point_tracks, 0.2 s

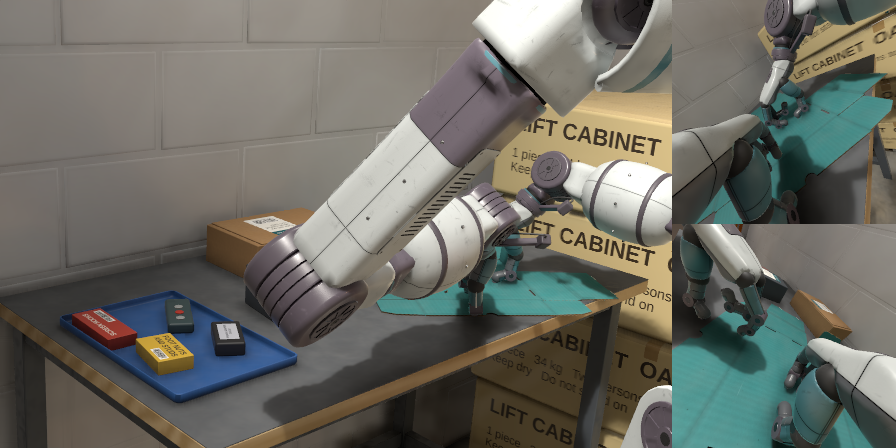R 296 114 1744, -9 96 27, -100 -10 -1, 11, tips 24 35 133, 26 80 135, 9 54 93. L 243 138 1582, -7 90 44, 0 44 -90, 35, tips 23 -19 140, 23 -96 141, 9 -54 93. Base. Camera 571, 6 -96 -27
0: (491.7, 222.7, 1.712)
1: (490.9, 281.1, 1.744)
2: (475.4, 279.6, 1.744)
3: (0.024, 0.035, 0.133)
4: (0.026, 0.080, 0.135)
5: (0.009, 0.054, 0.093)
10: (478.6, 240.3, 1.529)
11: (471.5, 307.3, 1.557)
12: (467.3, 291.4, 1.607)
13: (0.023, -0.019, 0.140)
14: (0.023, -0.096, 0.141)
15: (0.009, -0.054, 0.093)
base: (0.000, 0.000, 0.000)

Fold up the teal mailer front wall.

0: (491.4, 225.0, 1.714)
1: (490.8, 283.3, 1.746)
2: (474.8, 281.8, 1.746)
4: (0.026, 0.081, 0.136)
10: (478.3, 242.4, 1.532)
11: (471.3, 309.2, 1.559)
12: (467.1, 293.5, 1.609)
13: (0.023, -0.020, 0.140)
14: (0.023, -0.097, 0.142)
